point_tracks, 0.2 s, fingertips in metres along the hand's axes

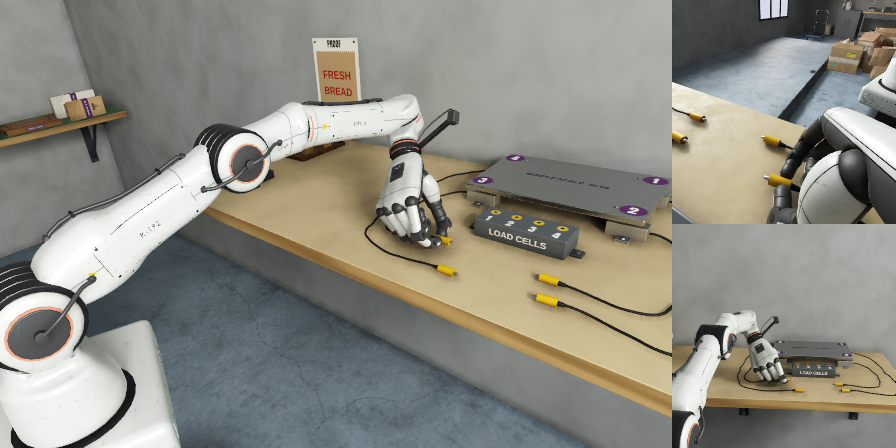R 208 39 908, 50 86 11, -56 42 -72, 0, tips 24 50 154, 26 81 156, 9 61 96, -14 57 86, -30 57 78. Camera 475, -9 -89 -45
0: (410.7, 190.4, 0.894)
1: (441.9, 240.6, 0.915)
2: (438.0, 245.1, 0.901)
3 thumb: (0.024, 0.050, 0.154)
4 index: (0.026, 0.081, 0.156)
5 middle: (0.009, 0.061, 0.096)
6 ring: (-0.014, 0.057, 0.086)
7 little: (-0.030, 0.057, 0.078)

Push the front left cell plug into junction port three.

0: (419.2, 174.6, 0.870)
1: (447.5, 227.2, 0.898)
2: (445.5, 231.2, 0.882)
3 thumb: (0.025, 0.057, 0.152)
4 index: (0.027, 0.074, 0.153)
5 middle: (0.009, 0.061, 0.092)
6 ring: (-0.014, 0.058, 0.082)
7 little: (-0.030, 0.058, 0.076)
